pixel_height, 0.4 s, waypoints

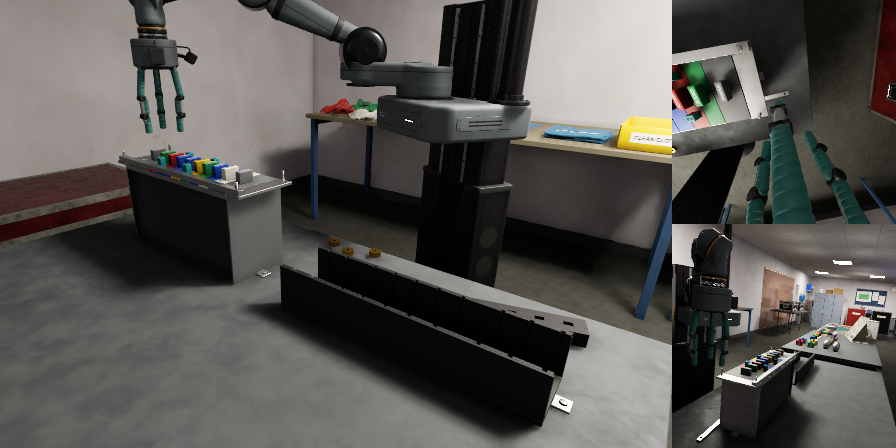R -426 165 1086, 0 100 0, -100 0 9, 67. Base. Camera 408, 1 36 93, 100 -2 0

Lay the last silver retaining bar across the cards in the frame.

R163125240500466499523 B500500500
